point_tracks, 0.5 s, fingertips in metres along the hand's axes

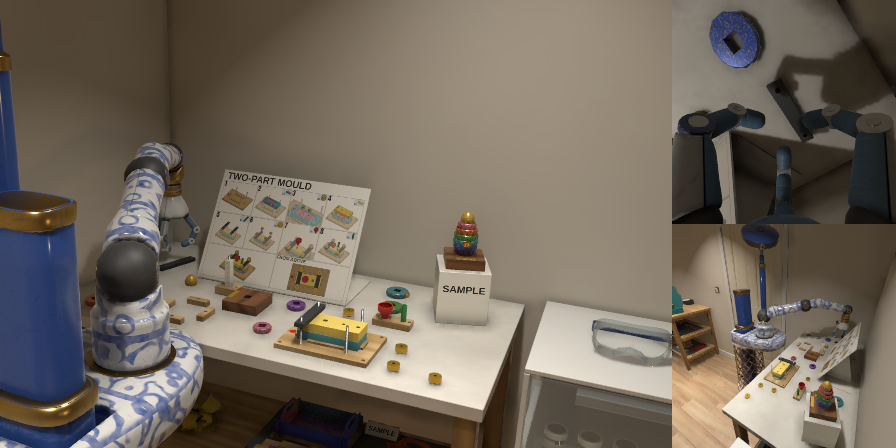R -444 64 1966, -3 96 28, 14 -27 95, 46, tips 0 -31 132, 27 15 132, -27 16 133. Base. Camera 708, 4 -96 -29
0: (169.9, 204.0, 1.933)
1: (167.0, 250.5, 1.935)
2: (175.7, 243.0, 1.998)
3 thumb: (0.000, -0.031, 0.132)
4 index: (0.027, 0.015, 0.132)
5 middle: (-0.027, 0.016, 0.133)
base: (0.000, 0.000, 0.000)

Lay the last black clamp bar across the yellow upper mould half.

0: (170.8, 214.2, 1.941)
1: (167.9, 260.5, 1.945)
2: (176.5, 252.5, 2.007)
